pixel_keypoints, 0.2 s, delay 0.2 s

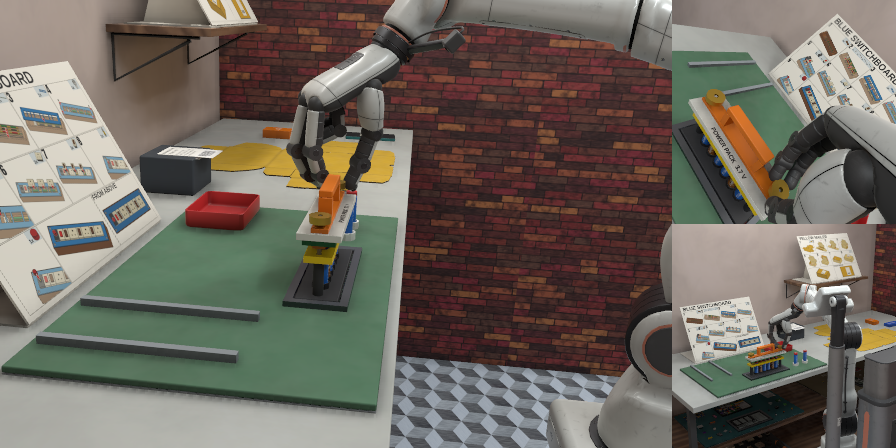R 3 -67 990, -5 95 32, -95 6 -31, 17, tips 22 47 176, 34 85 177, 9 87 177, -14 59 80, -31 59 73. Base. Camera 368, 4 -95 -30

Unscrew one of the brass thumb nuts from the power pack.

R504305500507428499494430500t500515495i498494498m500493497r500501499l501500500
